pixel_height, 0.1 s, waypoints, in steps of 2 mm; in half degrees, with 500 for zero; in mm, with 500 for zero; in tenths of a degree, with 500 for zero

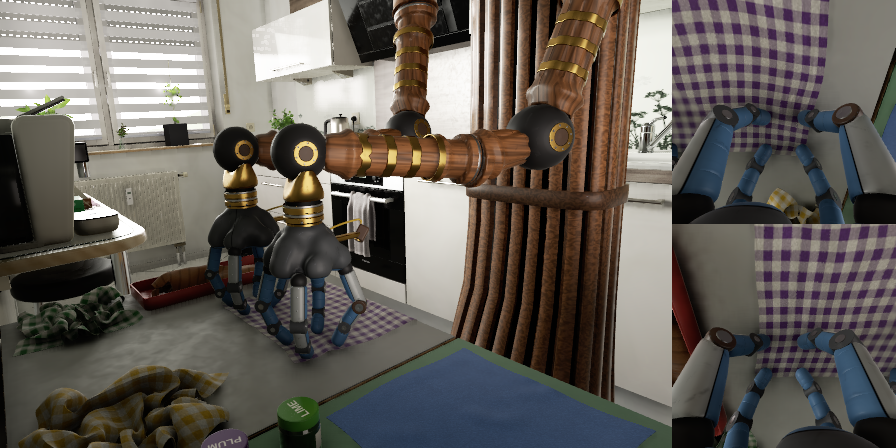R -182 321 830, 0 100 0, -14 0 -99, 60, tips 0 -40 179, 40 0 179, 0 39 179, -39 -1 179. L -55 322 659, 0 100 0, 99 0 -15, 60, tips 0 40 179, 40 0 179, 1 -39 178, -40 0 179. Base. Camera 1100, -1 22 98, 100 5 0

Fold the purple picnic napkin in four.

R248298388500500500501t500500500i499500500m500501501r499500500 L308336388500500500501t500500500i500500500m500499500r500500500 B500500500
